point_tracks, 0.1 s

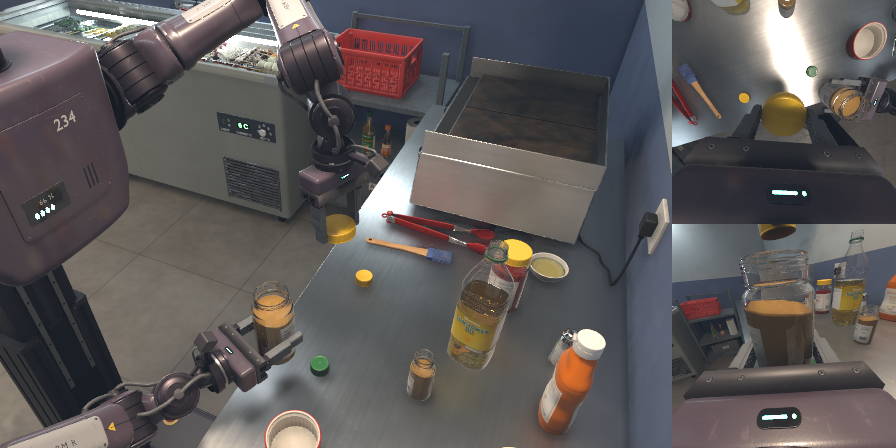R -95 180 882, 74 -41 54, 68 46 -57, 68. L 3 4 850, 5 82 57, -74 42 -53, 63. Camera 1693, 1 -79 -62
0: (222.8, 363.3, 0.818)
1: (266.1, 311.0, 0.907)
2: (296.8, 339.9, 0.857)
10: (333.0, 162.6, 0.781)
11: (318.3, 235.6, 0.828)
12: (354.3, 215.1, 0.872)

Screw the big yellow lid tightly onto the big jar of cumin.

0: (222.7, 363.3, 0.817)
1: (267.6, 312.4, 0.904)
2: (294.9, 338.2, 0.859)
10: (307.4, 164.3, 0.749)
11: (295.1, 240.2, 0.795)
12: (332.1, 219.9, 0.837)
